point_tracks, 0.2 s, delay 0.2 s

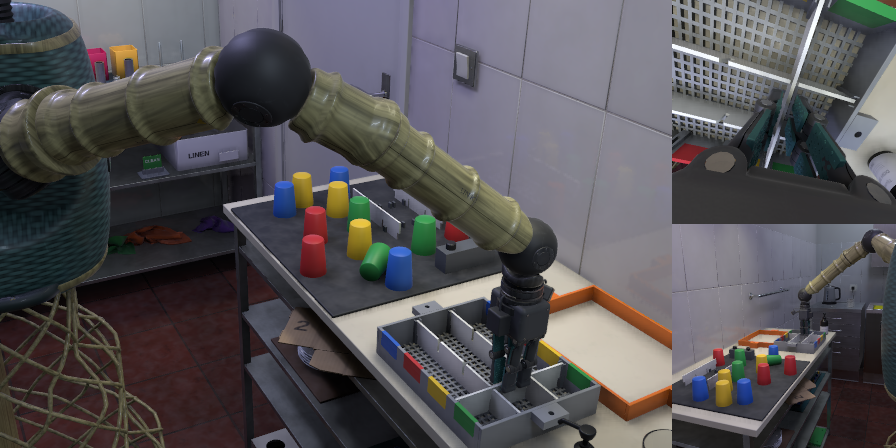R 279 241 1296, -1 90 44, 46 39 -80, 16. Base. Camera 841, 1 -90 -44
0: (518.0, 309.3, 1.243)
1: (502.7, 367.4, 1.310)
2: (516.9, 379.5, 1.281)
base: (0.000, 0.000, 0.000)

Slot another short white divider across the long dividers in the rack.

0: (511.6, 264.3, 1.268)
1: (497.5, 323.1, 1.335)
2: (509.1, 334.7, 1.305)
